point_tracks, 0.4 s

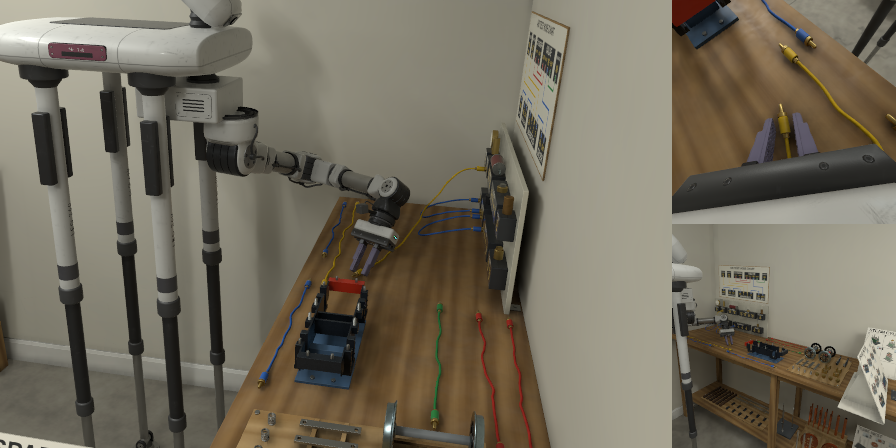R 61 115 1609, -41 89 -20, -80 -25 54, 25. Base. Camera 717, 4 -93 -37
0: (377.8, 226.2, 1.633)
1: (366.3, 270.6, 1.597)
2: (351.7, 265.4, 1.622)
base: (0.000, 0.000, 0.000)

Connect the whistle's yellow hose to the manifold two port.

0: (377.7, 227.6, 1.635)
1: (362.2, 270.5, 1.605)
2: (355.6, 268.2, 1.616)
